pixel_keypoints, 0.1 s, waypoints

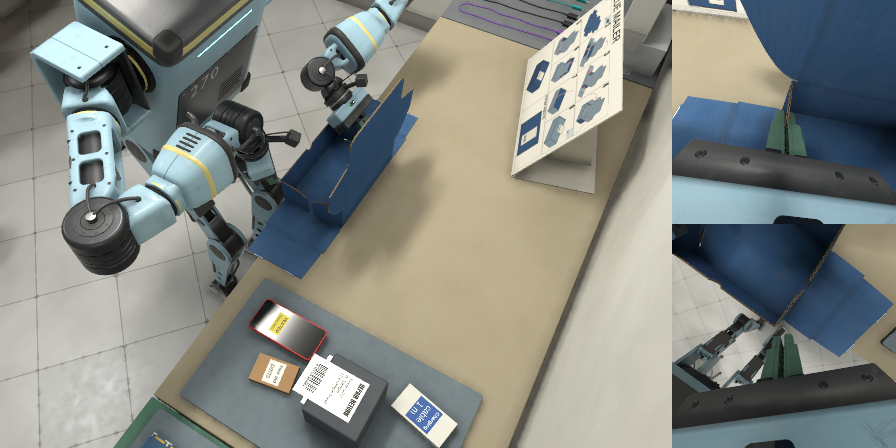R -138 -102 1204, 19 39 90, 28 86 -43, 4. L 100 -203 1349, 69 69 24, -55 70 -44, 2. Base. Camera 1072, -2 -54 -84

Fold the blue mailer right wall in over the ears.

R399425483425449484424461488 L507322505539379507542373505 B500500500
